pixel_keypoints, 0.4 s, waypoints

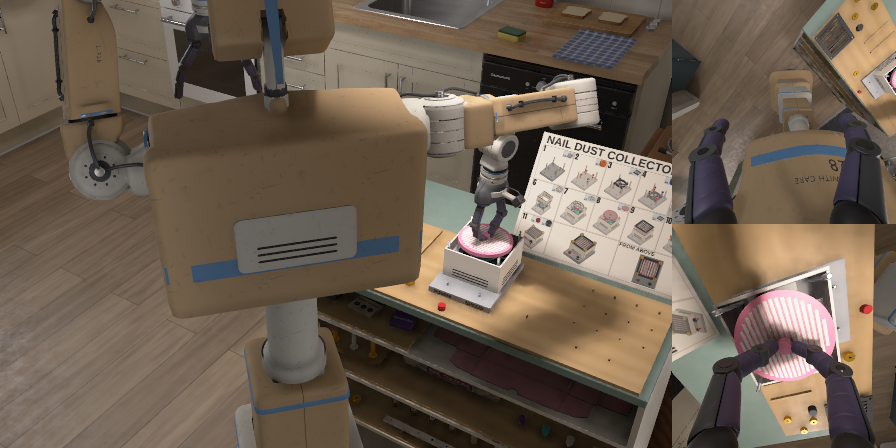R 351 21 1760, 2 83 56, -80 35 -49, 13, tips 0 -14 146, 0 16 146. L -224 -259 1433, 2 83 56, 97 -14 18, 126, tips 0 75 146, 0 -74 147. Base. Camera 1148, -2 -83 -56

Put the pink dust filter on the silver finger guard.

R653459508651521506645526509t500507497i500488495 L375203500 B500500500
